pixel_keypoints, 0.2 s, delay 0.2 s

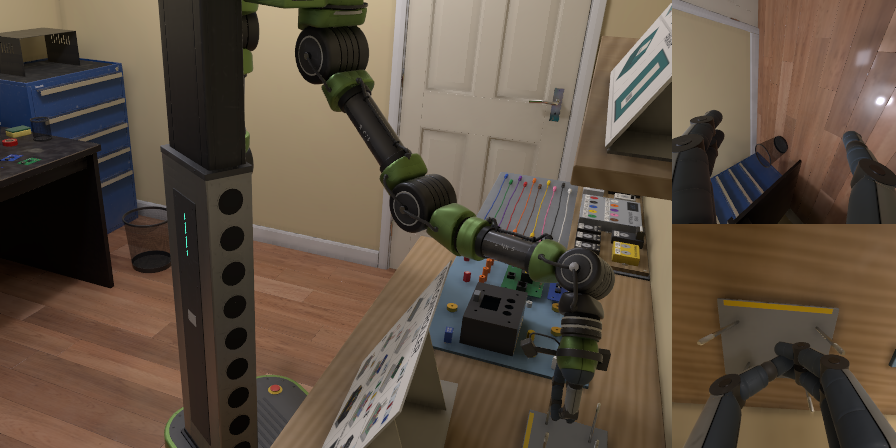R 372 312 1015, -4 91 41, 23 -39 89, 0, tips 0 1 137, 12 -1 143, -12 -1 143. L -443 -100 2275, 16 41 90, -28 89 -36, 126, tips 0 75 145, 12 -74 147, -12 -74 147. Base. Camera 1620, 3 -91 -41

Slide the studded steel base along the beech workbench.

R732682528720776527717764527t500489505i500508504m500508504 L368435500372484500386433500 B500500500
